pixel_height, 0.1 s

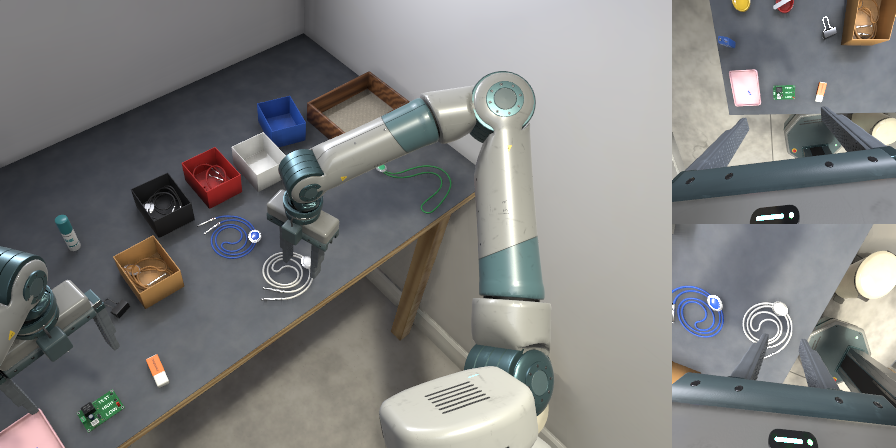R -8 976 653, 0 100 0, 85 0 -53, 55. L -345 856 362, 0 100 0, 66 0 75, 128. Camera 1056, 5 79 61, 100 -6 0

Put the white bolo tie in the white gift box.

R300266069500502500500 L071371201500500500500
